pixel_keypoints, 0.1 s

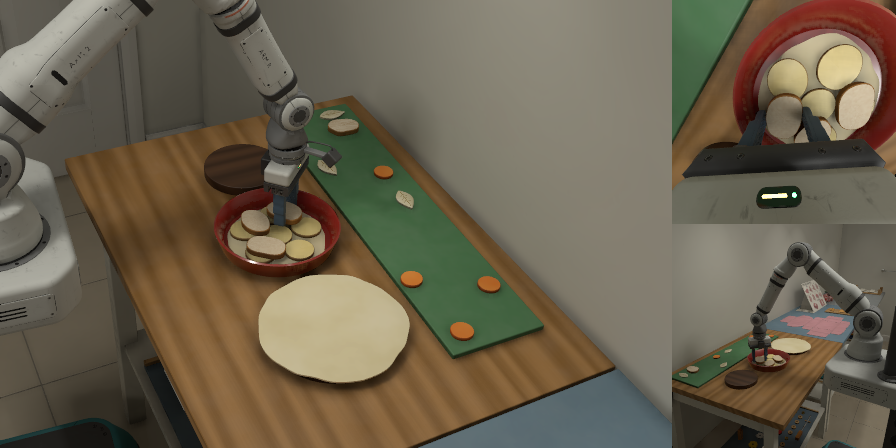R -94 -26 1781, -6 79 61, -31 57 -76, 51. Base. Camera 1125, 5 -78 -62

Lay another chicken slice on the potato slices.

R451402501457463503441499500 B500500500
